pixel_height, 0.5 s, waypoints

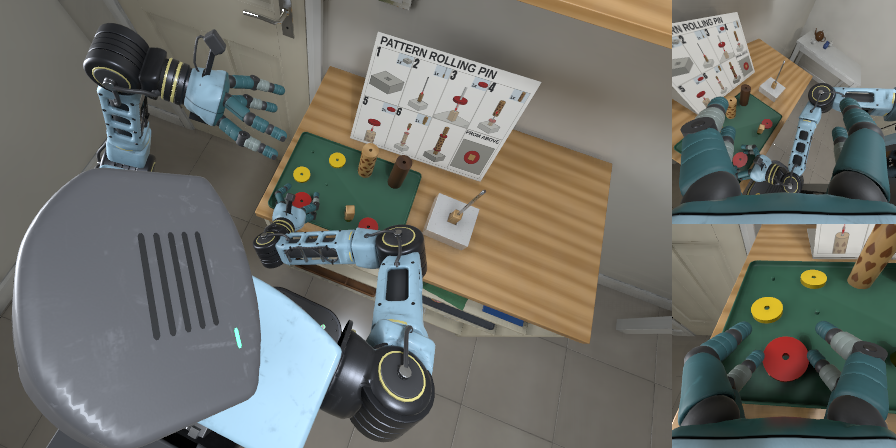R -60 863 372, 26 50 82, 95 0 -30, 65, tips 19 -41 131, 19 41 131, -19 35 132, -19 -31 132. L -82 466 339, 89 44 -7, 10 -36 -93, 112, tips 19 66 131, 19 -66 131, -19 -66 131, -19 66 131. Base. Camera 894, 4 95 32, 100 -4 0

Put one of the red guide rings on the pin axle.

R300194046500500500501t500500500i500500500m500490499r500512498 L273118429500500500500 B500500500
